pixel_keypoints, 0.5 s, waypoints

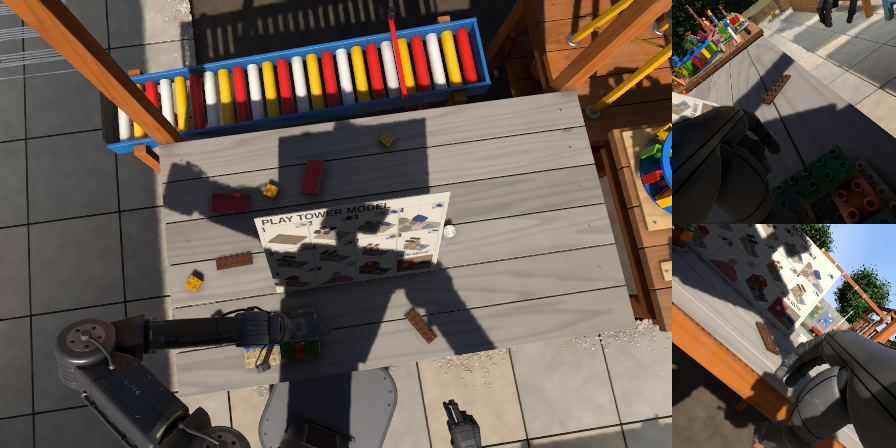R 276 465 1074, -8 -26 96, -14 -95 -27, 42, tips 13 12 105, 19 67 106, 5 67 105, -8 34 55, -18 33 50. L -63 267 1062, 8 31 95, -99 15 3, 26, tips 13 -12 91, 14 -66 91, 5 -36 62, -8 -34 56, -18 -33 50. Base. Camera 1933, 1 -17 -98

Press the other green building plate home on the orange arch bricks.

R630838500612796499611768501t500500500i500501500m500500500r500500500l500500500 L466657500463666500484661500t546450487i504455498m497437539r496459541l493479531 B500500500
